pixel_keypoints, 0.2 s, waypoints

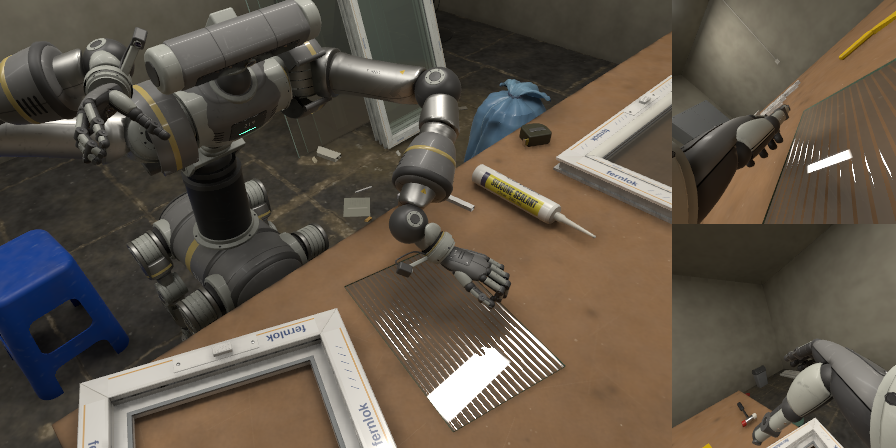R -263 -110 696, 72 67 -20, -49 27 -83, 81, tips 13 -10 103, 18 89 104, 3 90 105, -11 90 102, -24 88 86. L 275 145 1011, 39 80 46, -79 3 62, 0, tips 54 -80 67, 19 -68 88, 4 -70 93, -12 -66 89, -27 -58 77. Camera 1621, -6 -75 -66

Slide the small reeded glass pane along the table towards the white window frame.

R242288500 L637559471649637469659640467t500499500i500500500m500500500r500501500l500500500
